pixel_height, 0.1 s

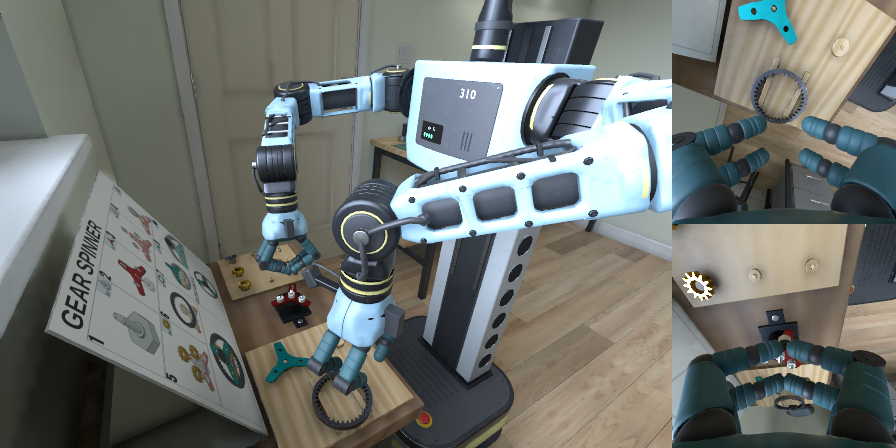R -80 385 519, 10 97 -23, 93 -1 36, 2, tips 19 -8 109, 19 10 109, -19 6 107, -19 -6 107. L 39 362 289, -1 100 0, 61 1 79, 29, tips 19 23 109, 19 -23 109, -19 -22 109, -19 23 109. Base. Camera 449, 1 46 89, 100 -3 0

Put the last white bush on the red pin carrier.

R295287054499496500498t500505497i500494495m500497498r500503498 L369388086499500499501t500500500i500501500m500501500r500500500 B500500500
